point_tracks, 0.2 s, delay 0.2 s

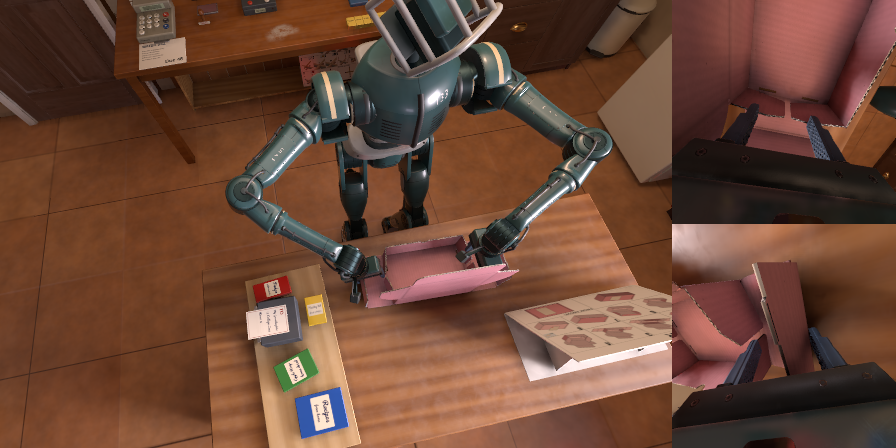R 102 160 1102, 34 34 88, -93 27 26, 67. L 405 109 1072, 1 40 91, -15 -90 40, 68. Base. Camera 1984, -2 -39 -92
0: (357.0, 266.6, 0.997)
1: (382.4, 272.5, 1.091)
2: (355.0, 279.0, 1.114)
10: (487.5, 245.8, 0.962)
11: (467.9, 246.1, 1.089)
12: (477.1, 274.3, 1.054)
base: (0.000, 0.000, 0.000)

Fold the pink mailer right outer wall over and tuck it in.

0: (348.3, 262.6, 0.989)
1: (386.4, 265.4, 1.048)
2: (363.8, 275.7, 1.094)
10: (485.5, 246.2, 0.976)
11: (466.2, 245.7, 1.103)
12: (475.0, 273.6, 1.069)
